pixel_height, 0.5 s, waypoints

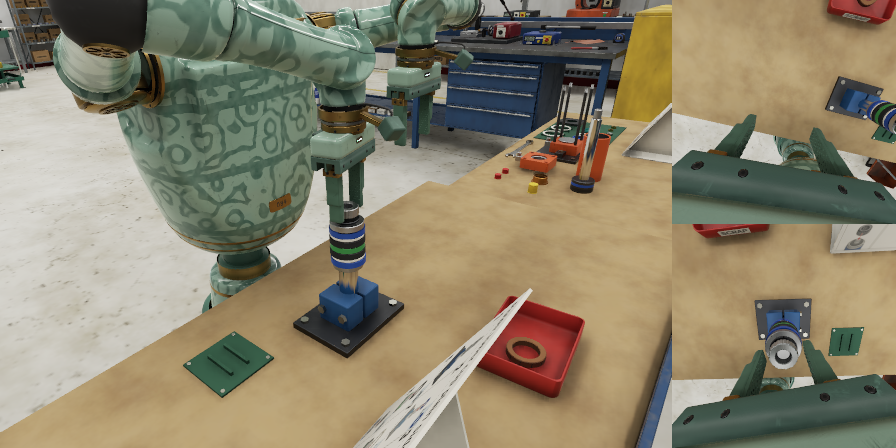R 5 294 633, 1 100 -1, -49 0 -87, 52. L 134 244 838, 0 100 0, -63 0 -77, 75. Base. Camera 510, -2 46 89, 100 4 0

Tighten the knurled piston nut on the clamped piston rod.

R346205216500540500448 L412132266 B500500500
